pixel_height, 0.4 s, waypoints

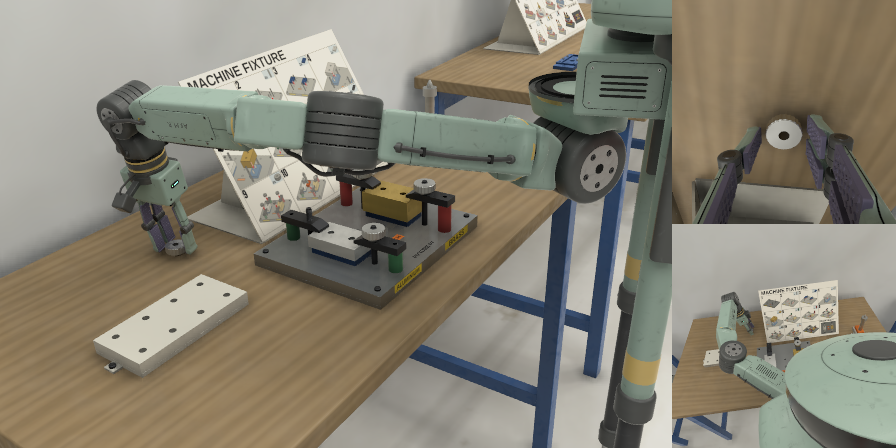R -302 555 1065, 9 98 17, -87 0 49, 46. Base. Camera 581, -3 45 89, 100 6 0

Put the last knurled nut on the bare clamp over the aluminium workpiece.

R174241022482500510500 B500500500
